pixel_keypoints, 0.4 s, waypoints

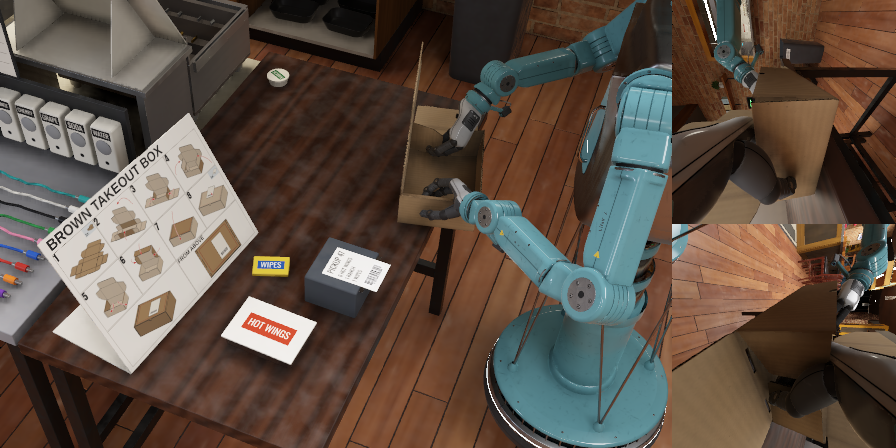R 230 -175 1991, -67 37 65, -23 73 -65, 0, tips 17 38 124, 21 50 125, 4 49 123. L 197 -34 1812, -73 29 62, -16 81 -56, 25, tips 9 -31 122, 22 -72 124, 5 -71 125. Base. Camera 2078, 2 -71 -71

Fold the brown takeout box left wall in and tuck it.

R635359503597388503595397503t501526488i498484492m500496498 L636436510589484496591463505t506505502i500498501m500502501 B500500500
